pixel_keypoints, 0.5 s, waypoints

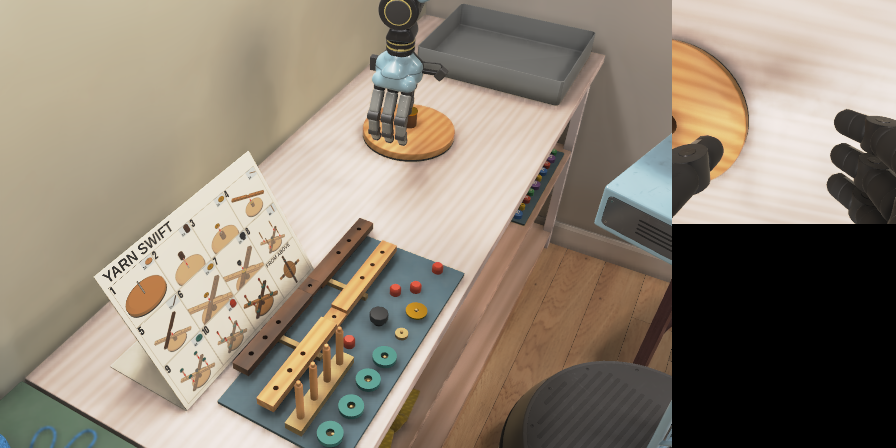R 137 -229 1573, 2 75 67, -39 62 -68, 90, tips 0 -63 176, 30 49 178, 0 50 178, -30 50 178. Base. Camera 1006, -1 -76 -65

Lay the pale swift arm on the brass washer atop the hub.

R553309460563372451540393472t500519500i500485500m500484500r500484500 B500500500
